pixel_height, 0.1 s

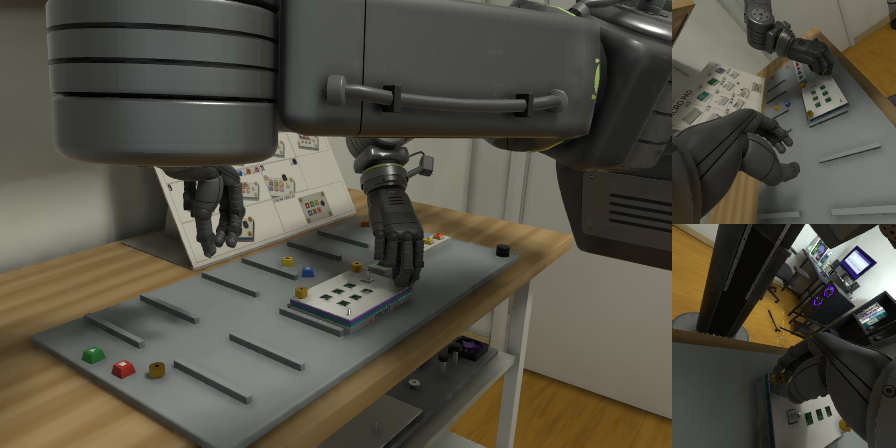R 97 314 778, 0 100 0, 26 0 -96, 6, tips 10 30 104, 20 49 105, 5 48 104, -8 33 52, -17 33 47. L -122 222 636, 0 100 0, -30 0 -95, 21, tips 13 -22 104, 20 -57 105, 5 -56 106, -8 -34 55, -18 -33 50. Base. Camera 361, 1 30 95, 100 -3 0

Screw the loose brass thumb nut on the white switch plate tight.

R402275048499525500494t506522491i498491497m500491496r500500499l501500500 L217240139500500500501t500500500i500500500m500500500r500500499l499500499 B500500500
